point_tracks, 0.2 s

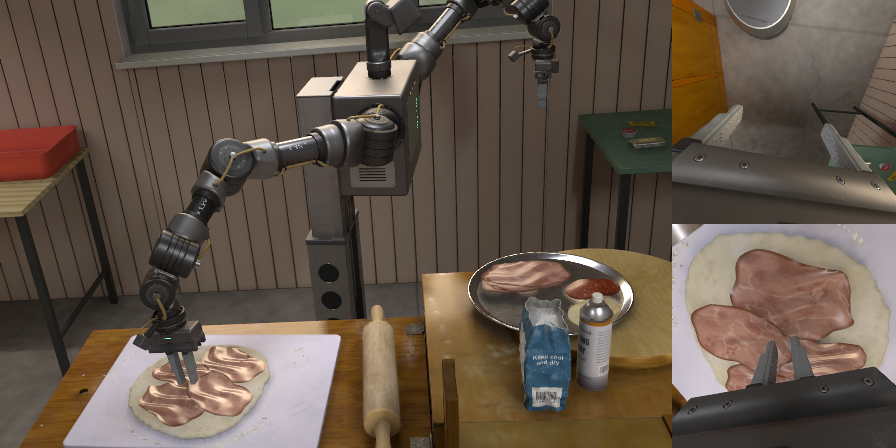R -310 320 1567, 20 93 32, -94 9 32, 19. L 607 -372 2219, 9 90 43, 20 -44 88, 110. Base. Camera 978, -9 -90 -43
0: (170.7, 325.7, 1.529)
1: (194.4, 376.3, 1.561)
2: (177.8, 376.9, 1.574)
10: (541.7, 56.6, 2.167)
11: (539.8, 90.8, 2.276)
12: (541.4, 103.6, 2.162)
base: (0.000, 0.000, 0.000)

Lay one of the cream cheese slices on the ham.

0: (180.2, 313.1, 1.507)
1: (202.2, 364.1, 1.545)
2: (185.1, 363.8, 1.557)
10: (541.9, 56.7, 2.168)
11: (539.9, 90.9, 2.276)
12: (541.6, 103.6, 2.162)
